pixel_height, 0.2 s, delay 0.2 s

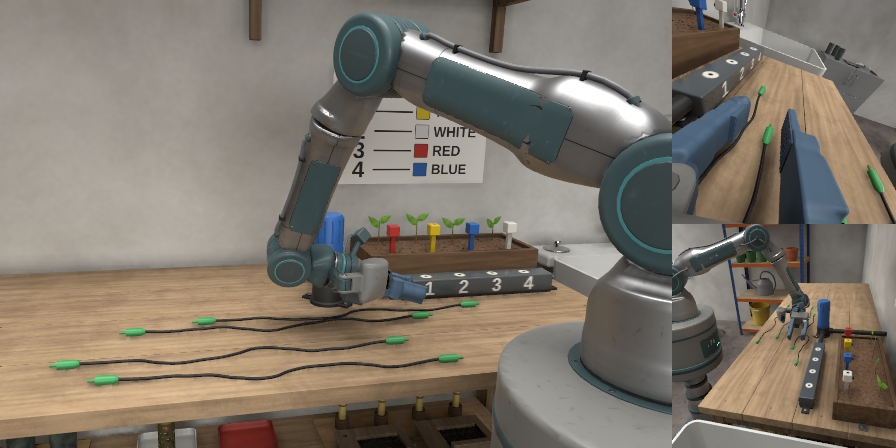R 158 350 1014, 92 31 23, 26 -4 -97, 42. Base. Camera 405, 1 22 98, 100 -3 0

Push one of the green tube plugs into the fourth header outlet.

R420303032499498500481 B500500500
